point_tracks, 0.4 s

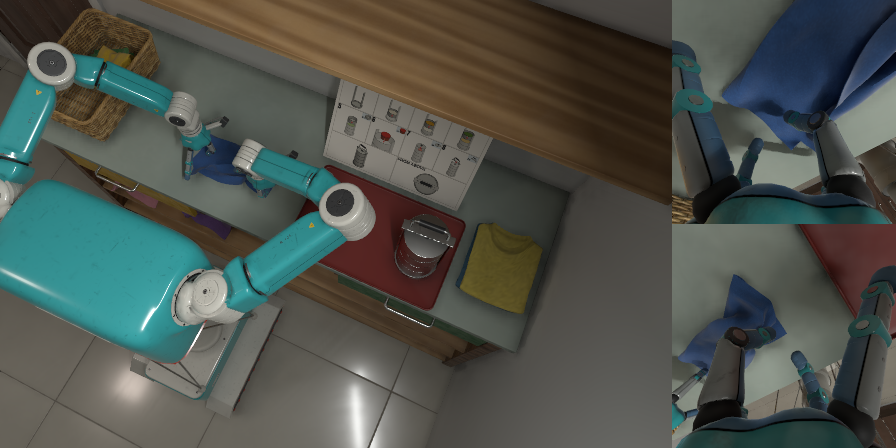R -178 -113 1353, 7 17 98, -33 93 -14, 29, tips 0 -21 123, 95 0 109, 0 21 123, -95 0 109. L -383 -210 1466, 4 37 93, 92 36 -18, 41, tips 0 9 123, 96 0 108, 0 -46 123, -96 0 109. Base. Camera 1330, 0 -34 -94
0: (259.4, 168.7, 1.235)
1: (272.1, 172.8, 1.356)
2: (265.8, 189.4, 1.349)
3: (0.000, -0.021, 0.123)
4: (0.095, 0.000, 0.109)
5: (0.000, 0.021, 0.123)
6: (-0.095, 0.000, 0.109)
10: (191.3, 128.7, 1.355)
11: (212.9, 154.4, 1.461)
12: (194.6, 147.5, 1.471)
13: (0.000, 0.009, 0.123)
14: (0.096, 0.000, 0.108)
15: (0.000, -0.046, 0.123)
16: (-0.096, 0.000, 0.109)
base: (0.000, 0.000, 0.000)

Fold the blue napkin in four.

0: (259.4, 168.9, 1.235)
1: (272.1, 172.8, 1.356)
2: (265.8, 189.5, 1.349)
4: (0.097, 0.000, 0.108)
5: (0.000, 0.022, 0.123)
6: (-0.097, 0.000, 0.108)
10: (195.6, 132.1, 1.358)
11: (216.0, 157.3, 1.465)
12: (197.7, 150.0, 1.474)
14: (0.096, 0.000, 0.109)
16: (-0.097, 0.000, 0.109)
